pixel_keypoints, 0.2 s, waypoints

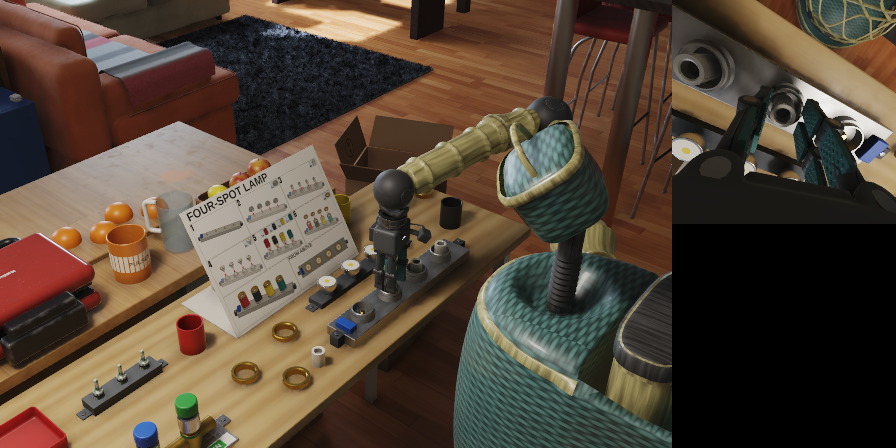R 124 122 1752, 1 84 54, -49 47 -73, 37. Base. Camera 1120, -1 -84 -54

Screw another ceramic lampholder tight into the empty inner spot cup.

R555512500552567502553590498 B500500500
